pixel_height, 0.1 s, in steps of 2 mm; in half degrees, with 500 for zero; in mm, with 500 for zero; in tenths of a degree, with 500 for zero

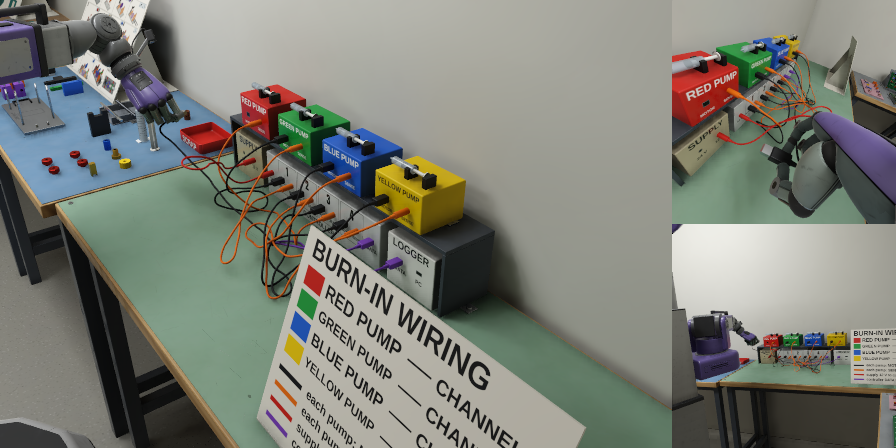R -359 553 1369, 25 93 26, 62 5 -78, 0, tips 17 35 104, 21 60 104, 7 32 69, -7 28 63, -17 31 56. Base. Camera 1530, 0 51 86, 100 1 0

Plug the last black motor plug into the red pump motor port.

R186115495504495496500t504520487i502482488r500500499l500500501
